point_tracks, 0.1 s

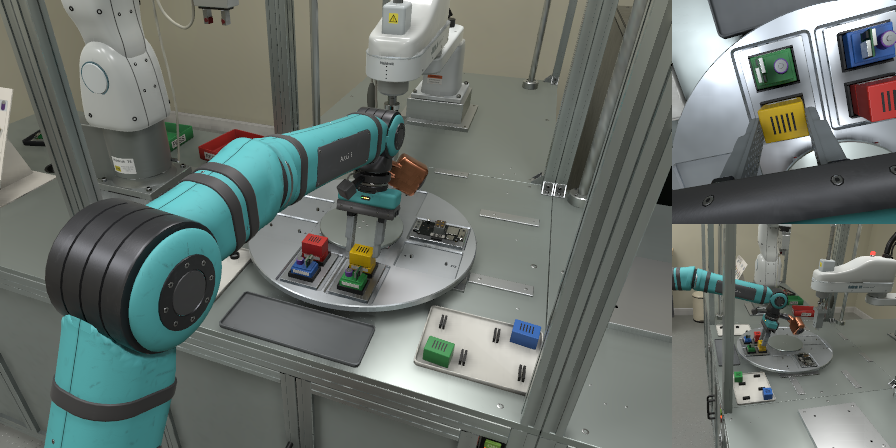R 53 46 965, -9 94 32, -93 -20 32, 43. Base. Camera 647, 0 -84 -54
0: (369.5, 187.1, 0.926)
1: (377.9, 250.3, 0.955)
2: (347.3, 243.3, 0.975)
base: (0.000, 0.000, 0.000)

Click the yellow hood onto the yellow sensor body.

0: (369.3, 192.2, 0.932)
1: (374.9, 254.3, 0.962)
2: (349.7, 248.5, 0.979)
